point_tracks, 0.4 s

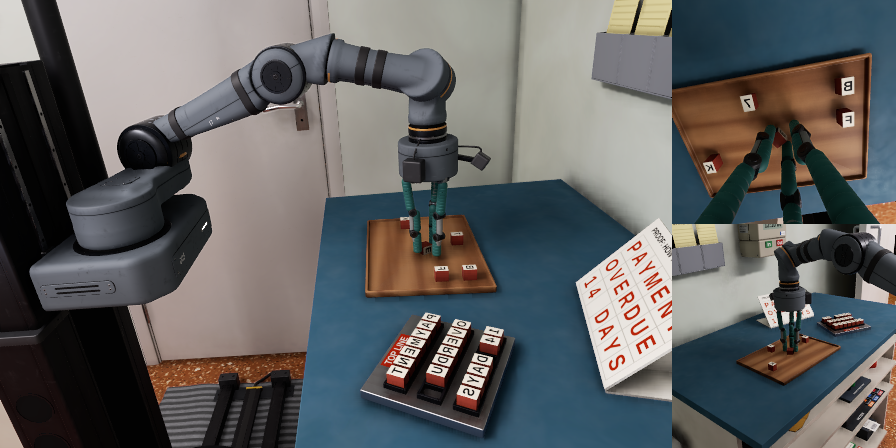R 172 38 878, 9 91 40, 48 32 -82, 26. Base. Camera 424, -9 -91 -39
0: (427.3, 182.0, 0.830)
1: (420.3, 239.0, 0.897)
2: (436.4, 247.9, 0.859)
base: (0.000, 0.000, 0.000)

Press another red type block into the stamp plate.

0: (427.2, 173.4, 0.822)
1: (424.7, 233.9, 0.879)
2: (431.6, 237.6, 0.863)
